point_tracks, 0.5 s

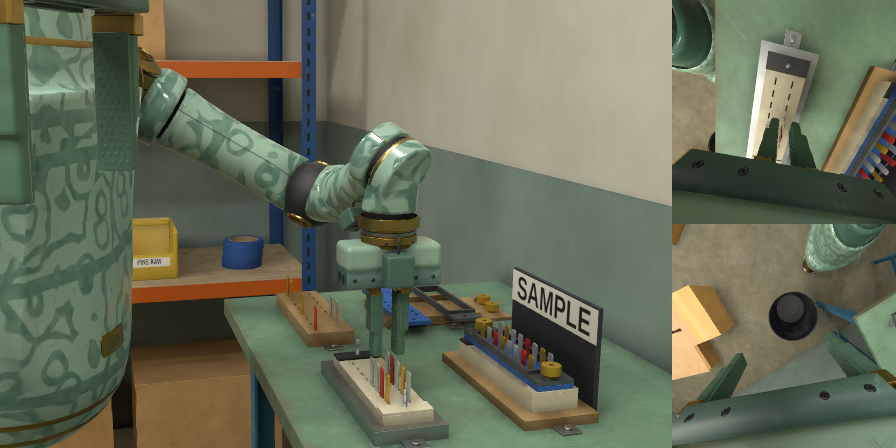R -130 -31 419, -1 98 18, 14 -18 97, 110. L 59 138 993, -1 98 18, 97 -4 26, 16. Base. Camera 384, 1 -98 -18
0: (55.8, -99.4, 0.397)
1: (-0.4, 176.1, 0.356)
2: (120.0, 146.7, 0.483)
10: (387.7, 241.0, 0.971)
11: (400.3, 341.4, 0.998)
12: (371.0, 343.8, 0.989)
base: (0.000, 0.000, 0.000)

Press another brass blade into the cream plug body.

0: (55.4, -99.4, 0.398)
1: (-0.6, 175.9, 0.356)
2: (119.7, 146.6, 0.483)
10: (360.7, 211.0, 1.046)
11: (372.9, 305.2, 1.072)
12: (345.4, 307.1, 1.063)
